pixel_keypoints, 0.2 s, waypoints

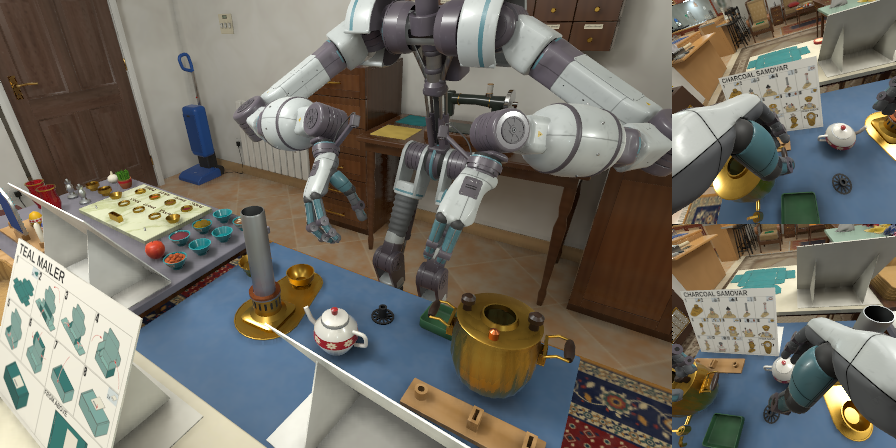R 24 1 911, 54 83 14, -70 53 -48, 70, tips 21 13 153, 30 103 155, 5 103 155. L 205 46 816, -19 76 62, 38 -53 76, 28, tips 21 -34 153, 30 -83 155, 6 -83 154. Base. Camera 662, -4 -87 -49

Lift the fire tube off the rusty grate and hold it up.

R452386465488446496459475481t500499500i500500500m500500500 L567455588560514576551533574t500500500i500500499m500500500 B500500500
